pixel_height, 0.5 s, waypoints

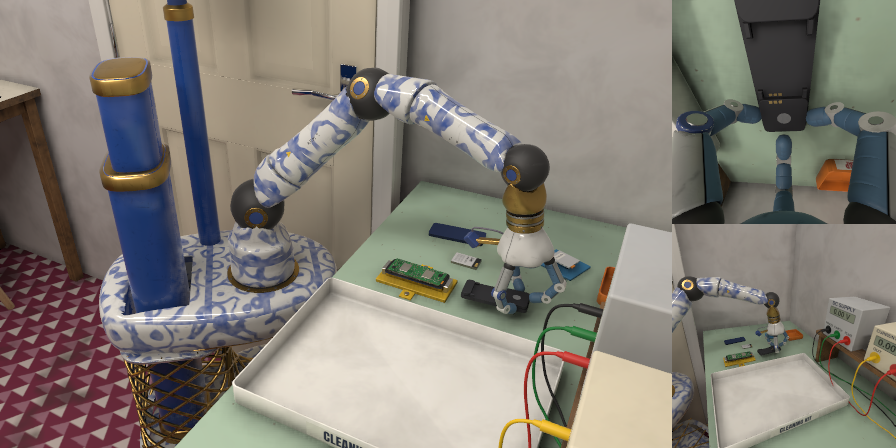R 325 672 836, 13 99 -11, 83 -5 56, 39, tips 0 -35 136, 29 18 133, -12 7 128. Base. Camera 698, 0 52 85, 100 1 0

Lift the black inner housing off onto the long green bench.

R523311005500500500485t500504499i496495498m500500500 B500500500
